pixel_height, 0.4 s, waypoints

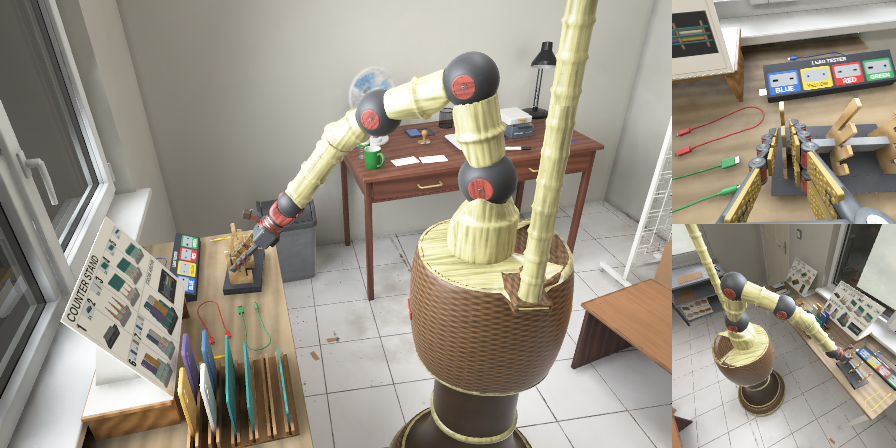R -362 859 1245, -70 71 -5, -7 0 100, 17. Base. Camera 871, -3 51 86, 100 6 0

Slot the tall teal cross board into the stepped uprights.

R246253055499504498500 B500500500
